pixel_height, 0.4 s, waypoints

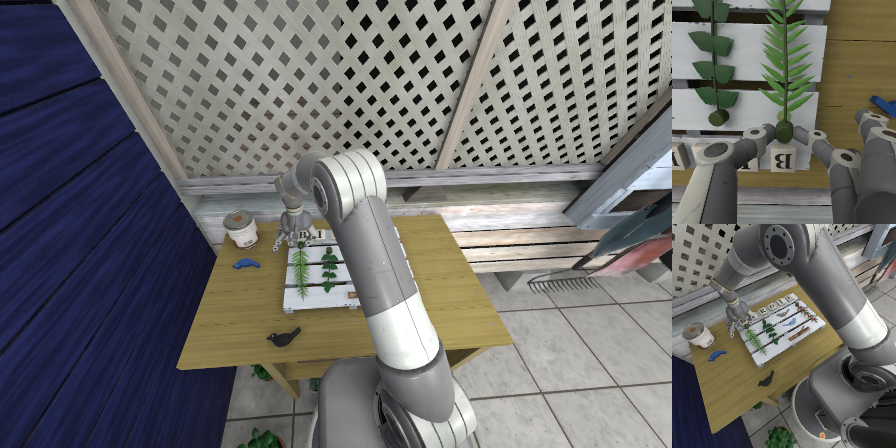R -143 700 582, 0 100 -1, -100 0 -4, 20, tips 0 -22 175, 30 100 174, 0 21 178, -30 101 173. Base. Camera 811, 0 71 70, 100 0 0

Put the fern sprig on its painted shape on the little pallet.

R300247077501499501486t500504499i500500500m500492498r500500500 B500500500
